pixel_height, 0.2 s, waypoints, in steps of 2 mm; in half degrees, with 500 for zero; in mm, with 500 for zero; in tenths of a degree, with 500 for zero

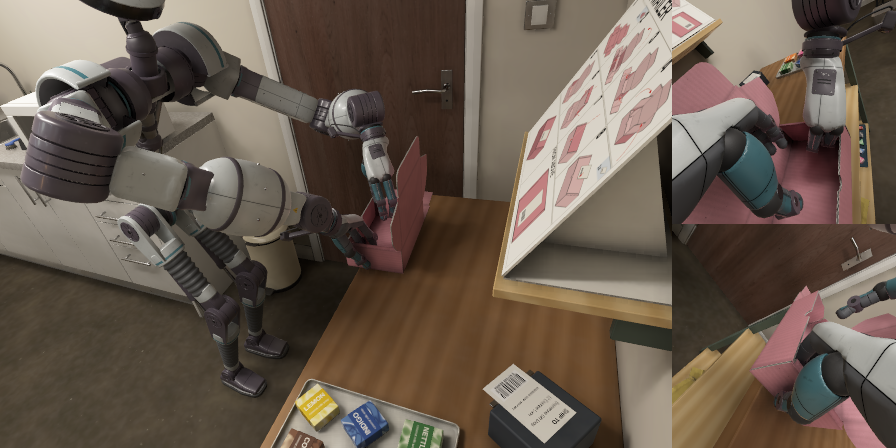R -35 710 826, 38 90 -21, 37 6 93, 3, tips 21 46 152, 29 69 153, 5 69 153. L 20 613 926, 3 100 -6, -20 6 98, 69, tips 21 -14 153, 29 -103 155, 6 -103 154. Base. Camera 1576, -9 58 81, 99 16 0

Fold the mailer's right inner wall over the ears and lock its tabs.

R366260432500500500497t504532486i500482492m502489494 L381208481501519498501t500500500i500500500m500500500 B500500500
